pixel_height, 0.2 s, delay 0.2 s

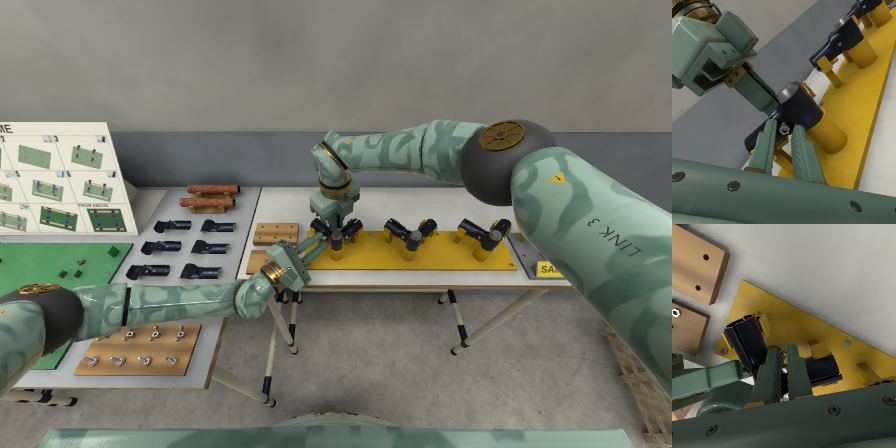R 0 501 415, 1 100 0, 77 -1 64, 9. L -40 511 372, 71 1 71, 39 83 -40, 18. Base. Head 0 50. Camera 585, 0 77 64, 100 0 0

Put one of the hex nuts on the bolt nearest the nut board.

R333226084499500501491 L317242076495500491500
